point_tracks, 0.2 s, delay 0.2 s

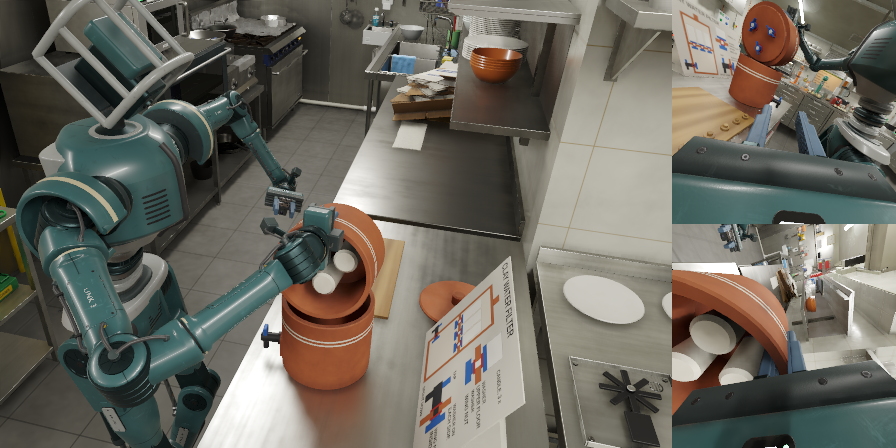R -8 -8 1073, 26 -33 91, 9 -93 -37, 9. L -149 -34 1554, 8 42 -90, -96 -20 -18, 34. Base. Camera 919, 4 -86 -51
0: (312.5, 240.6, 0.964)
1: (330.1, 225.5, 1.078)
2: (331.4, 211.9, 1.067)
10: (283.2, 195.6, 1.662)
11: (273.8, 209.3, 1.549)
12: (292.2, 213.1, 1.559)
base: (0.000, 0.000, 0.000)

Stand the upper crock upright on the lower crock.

0: (311.2, 240.4, 0.961)
1: (329.5, 220.1, 1.071)
2: (330.3, 210.9, 1.063)
10: (282.7, 195.5, 1.662)
11: (273.3, 209.2, 1.549)
12: (291.7, 213.0, 1.558)
